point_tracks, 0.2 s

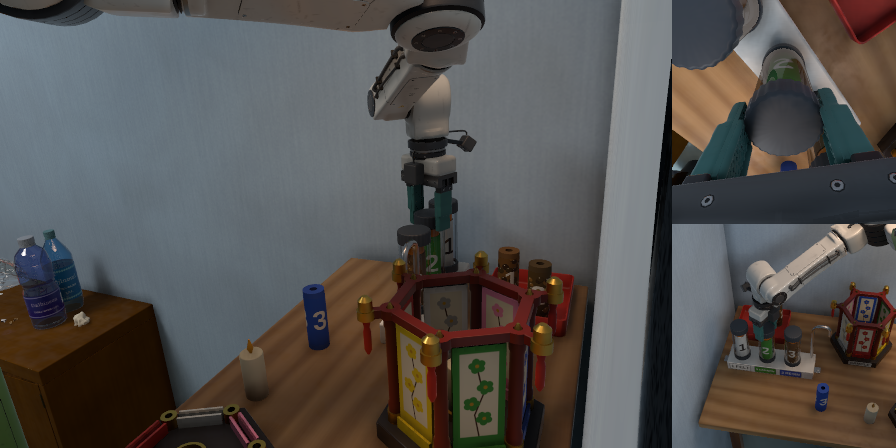R 175 -8 946, 8 94 32, 57 21 -79, 56. Base. Camera 490, -9 -94 -32
0: (426.9, 155.5, 0.908)
1: (414.3, 214.7, 0.976)
2: (443.7, 223.1, 0.916)
base: (0.000, 0.000, 0.000)

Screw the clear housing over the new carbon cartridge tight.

0: (427.0, 155.2, 0.908)
1: (416.3, 214.9, 0.972)
2: (441.7, 222.2, 0.920)
